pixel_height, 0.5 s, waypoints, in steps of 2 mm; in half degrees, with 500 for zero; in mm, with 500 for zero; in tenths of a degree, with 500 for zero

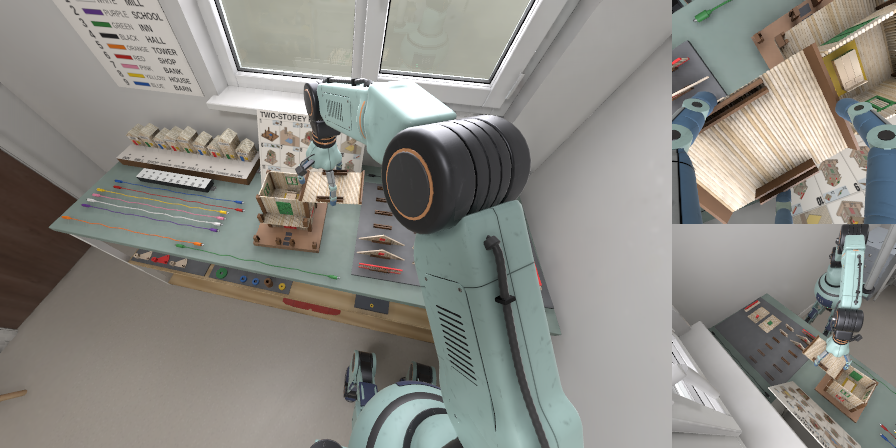R -38 503 476, -6 100 1, -39 -4 92, 131, tips 0 -78 147, 55 32 149, -68 39 146. Base. Camera 1478, 0 84 54, 100 0 0

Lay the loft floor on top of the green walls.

R322181488500500500485t502507502i500500500m506491502 B496581500
